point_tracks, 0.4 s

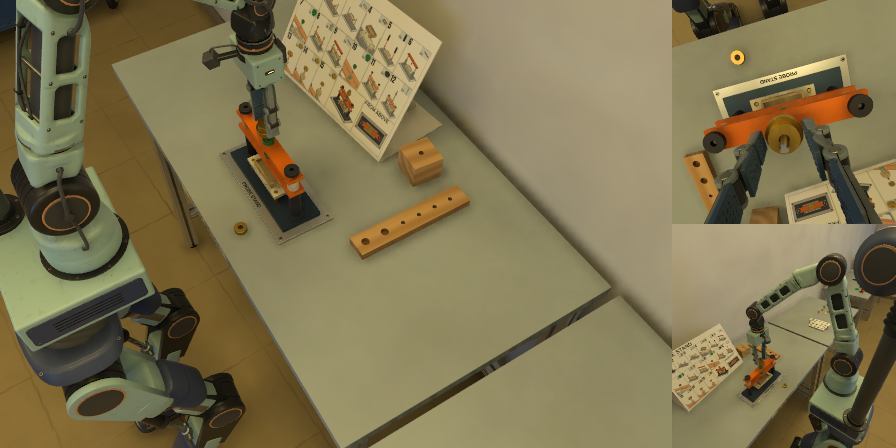R -138 -205 1333, 1 59 80, -51 -69 51, 45. Base. Camera 1168, -1 -59 -81
0: (258.1, 70.0, 1.237)
1: (272.0, 127.9, 1.317)
2: (256.8, 107.7, 1.350)
base: (0.000, 0.000, 0.000)

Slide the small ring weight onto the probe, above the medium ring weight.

0: (255.8, 64.2, 1.224)
1: (270.0, 122.8, 1.304)
2: (254.6, 102.4, 1.337)
